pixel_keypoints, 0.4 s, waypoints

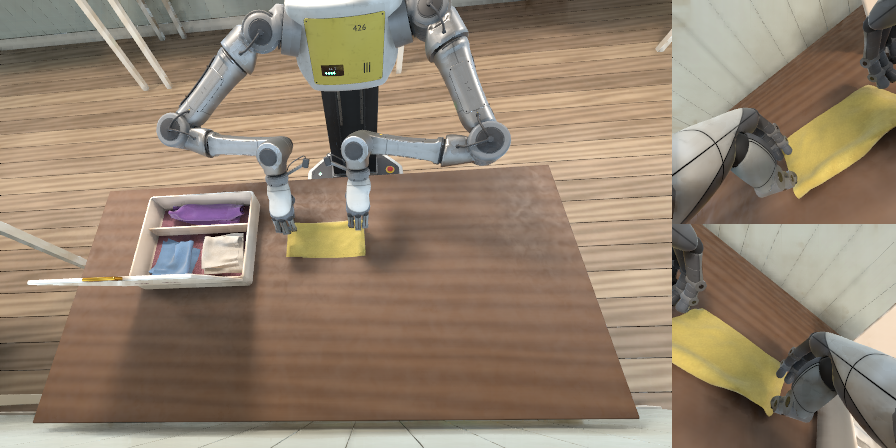R -139 -8 1052, 9 44 89, 1 90 -45, 27, tips 15 29 134, 25 73 135, 7 73 135, -12 73 131. L 59 -19 1037, 8 44 89, -1 -90 45, 25, tips 15 -30 134, 25 -71 135, 6 -71 135, -11 -72 131. Base. Camera 999, -9 -44 -89

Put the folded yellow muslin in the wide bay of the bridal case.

R447467497456483500455507496t499495500i500505500m500505500r500505500 L516460497517478500518502495t499506500i500494500m500494500r500494500 B500500500
